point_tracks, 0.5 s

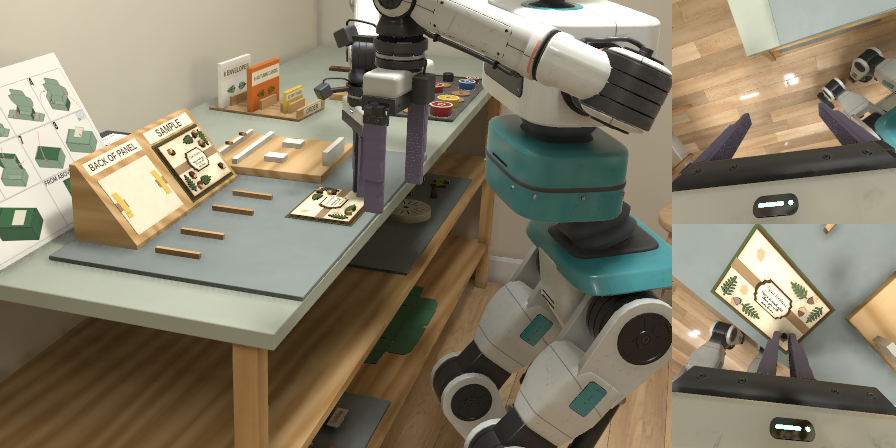R 49 -68 1839, -2 93 36, -28 -35 89, 17. L 79 -48 1299, -2 93 35, 44 -31 84, 126. Base. Camera 626, 2 -93 -36
0: (362.5, 125.9, 1.796)
1: (363.5, 190.2, 1.822)
2: (357.6, 184.1, 1.855)
10: (397.3, 99.8, 1.257)
11: (414.1, 172.8, 1.361)
12: (371.4, 203.3, 1.238)
base: (0.000, 0.000, 0.000)

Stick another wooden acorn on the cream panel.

0: (363.3, 122.8, 1.793)
1: (362.9, 185.8, 1.827)
2: (359.7, 182.5, 1.845)
